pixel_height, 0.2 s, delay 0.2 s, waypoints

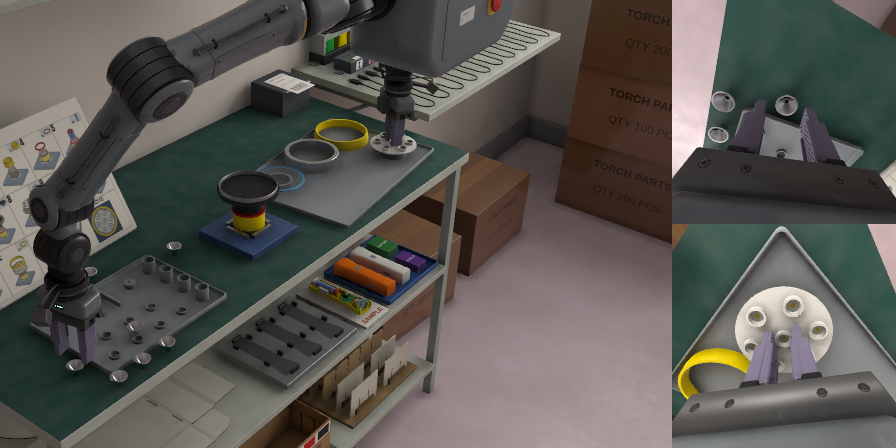R 186 1076 2155, 0 100 0, 41 0 -91, 20. L -399 1069 1297, 0 100 0, -91 0 41, 43. Base. Camera 1125, 2 53 85, 100 -4 0

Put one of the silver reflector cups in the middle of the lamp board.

R377129094499501499495 L074349056500501500500 B500500500
